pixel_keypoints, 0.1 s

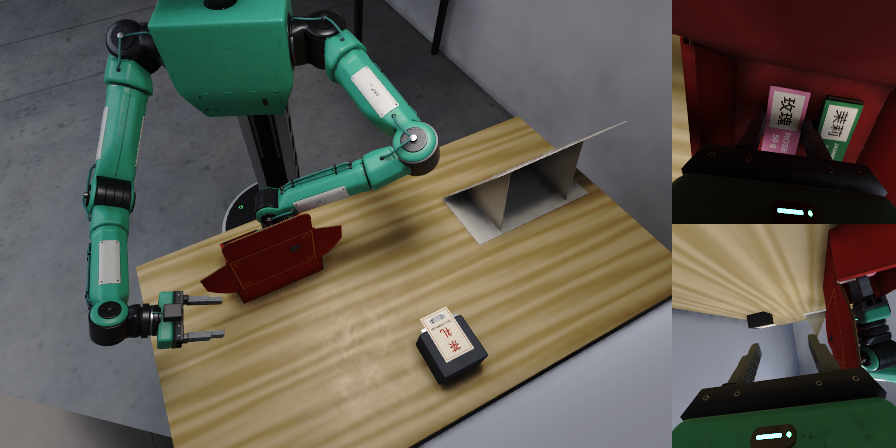R -264 207 867, 90 5 44, -22 -81 55, 68. L -144 89 1110, 8 63 77, -90 37 -21, 51. Base. Camera 1777, -3 -55 -83

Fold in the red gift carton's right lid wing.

R315621522375640526370589524 L442509507440553508460541506 B500500500
